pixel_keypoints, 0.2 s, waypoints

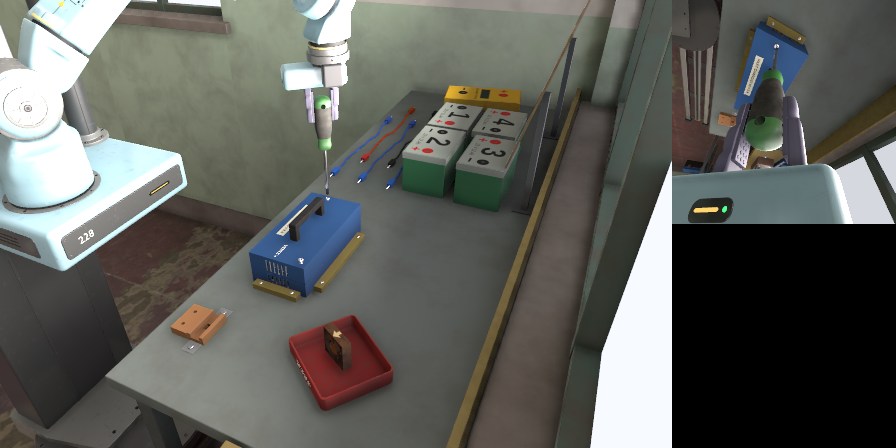R -9 -194 900, 4 82 57, 98 -14 14, 29. Camera 582, -4 -83 -56

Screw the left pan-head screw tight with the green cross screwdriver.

R490227500483335500504331499
